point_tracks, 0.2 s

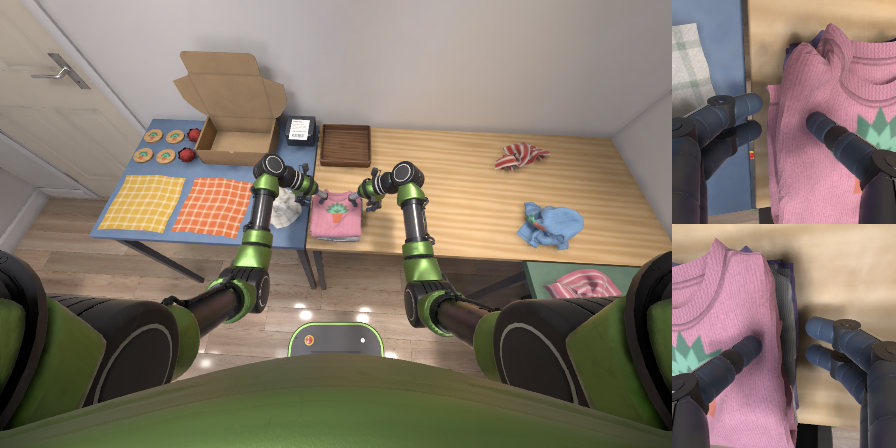R 95 -68 916, -18 33 93, 98 14 13, 32, tips 0 -25 146, 12 24 146, -12 24 146. L -79 -82 924, 21 33 92, 97 2 -22, 32, tips 0 25 145, 12 -24 146, -12 -24 146. Base. Head 0 63. Camera 852, 0 -45 -89
0: (371.6, 189.0, 0.805)
1: (354.3, 203.0, 0.912)
2: (368.3, 205.2, 0.919)
3: (0.000, -0.025, 0.146)
4: (0.012, 0.024, 0.146)
5: (-0.012, 0.024, 0.146)
10: (302.7, 184.9, 0.813)
11: (320.2, 200.4, 0.918)
12: (306.5, 200.4, 0.930)
13: (0.000, 0.025, 0.145)
14: (0.012, -0.024, 0.146)
15: (-0.012, -0.024, 0.146)
base: (0.000, 0.000, 0.000)
head: (0.001, 1.099)

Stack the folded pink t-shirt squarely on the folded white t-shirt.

0: (376.4, 188.8, 0.802)
1: (358.6, 202.9, 0.910)
2: (372.5, 205.1, 0.917)
3: (0.000, -0.026, 0.146)
4: (0.012, 0.025, 0.146)
5: (-0.012, 0.024, 0.147)
10: (298.1, 184.2, 0.811)
11: (316.2, 199.8, 0.916)
12: (302.4, 199.8, 0.928)
14: (0.012, -0.025, 0.146)
15: (-0.012, -0.025, 0.146)
